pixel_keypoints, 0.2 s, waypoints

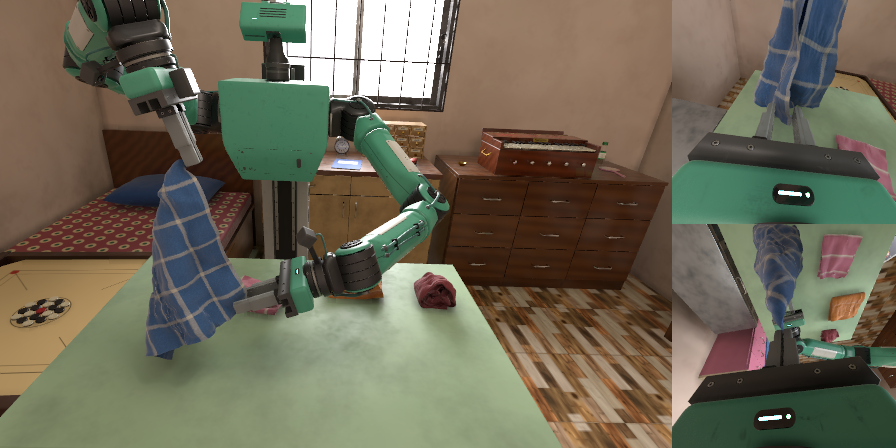R -214 -100 539, 27 88 39, -1 -40 92, 2. L -162 133 636, -96 29 2, -10 -40 91, 26. Base. Camera 1320, 4 -91 -40

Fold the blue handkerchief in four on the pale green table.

R318272500354399504358395496 L472583500407604490405620510 B500500500
